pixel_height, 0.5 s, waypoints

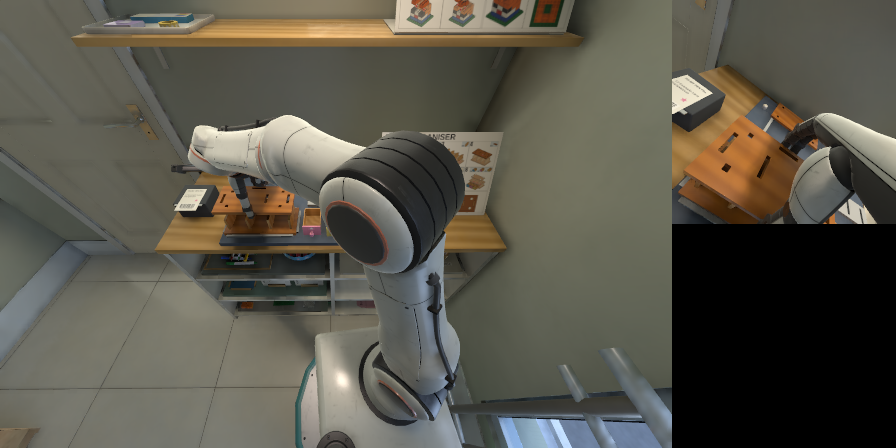R -268 514 544, 1 100 0, -1 0 100, 118, tips 21 -3 177, 34 136 178, 9 136 178, -14 61 79, -31 60 72. Base. Camera 655, 0 77 64, 100 0 0

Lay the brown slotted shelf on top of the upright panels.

R255201122499500500485t502532501i499484501m500484499r500500500l501500500 B500500500
